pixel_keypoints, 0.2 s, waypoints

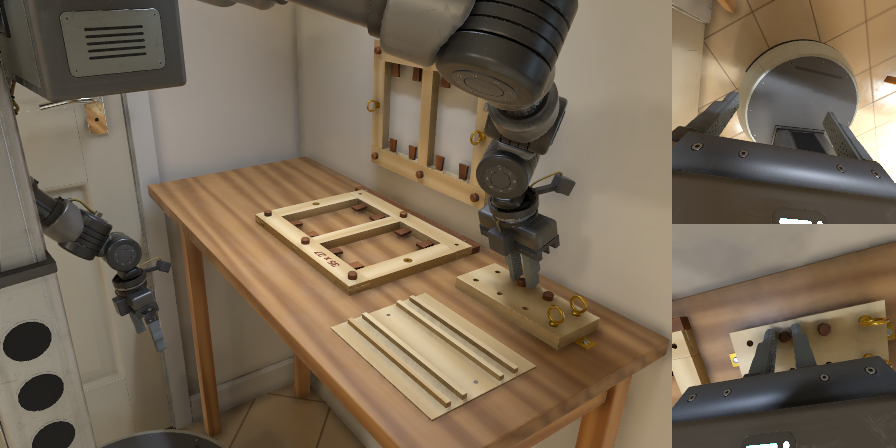R 296 81 886, 29 78 55, 54 35 -77, 21. L -412 248 1243, 18 92 36, 63 18 -76, 110. Base. Camera 1270, 0 -91 -41

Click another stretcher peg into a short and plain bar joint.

R677485500680571491691579509 B500500500
